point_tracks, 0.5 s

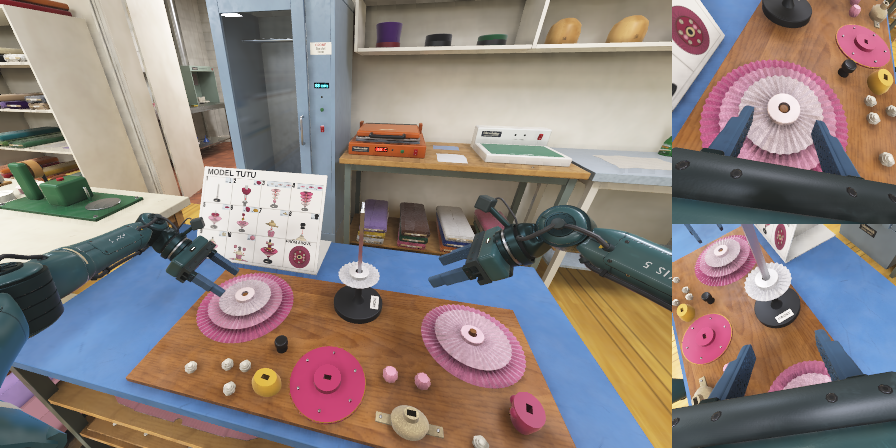R 212 92 535, -61 41 68, 54 -41 74, 70. L -271 139 660, 76 61 23, -12 48 -87, 68. Base. Camera 527, 0 -87 -49
0: (502.9, 248.3, 0.454)
1: (434.9, 281.5, 0.502)
2: (445.8, 257.3, 0.568)
10: (182.5, 250.9, 0.632)
11: (216.8, 291.5, 0.622)
12: (233.5, 268.1, 0.698)
base: (0.000, 0.000, 0.000)

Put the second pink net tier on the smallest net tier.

0: (596.2, 249.5, 0.404)
1: (515.1, 291.8, 0.445)
2: (512.3, 262.7, 0.515)
10: (182.5, 250.9, 0.632)
11: (216.8, 291.5, 0.622)
12: (233.6, 268.1, 0.698)
